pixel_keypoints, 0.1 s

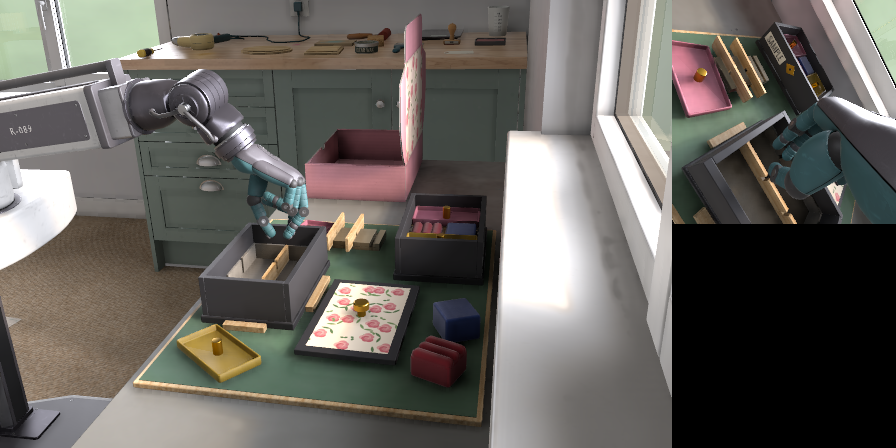R -86 7 1077, 1 98 20, 99 -4 11, 13, tips 15 34 122, 23 64 123, 5 60 123, -8 29 68, -18 30 59. Base. Camera 502, -4 -92 -38

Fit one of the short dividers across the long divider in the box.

R453363512443478515467478513t500500500i500499500m501502500r499502508l500501509 B500500500
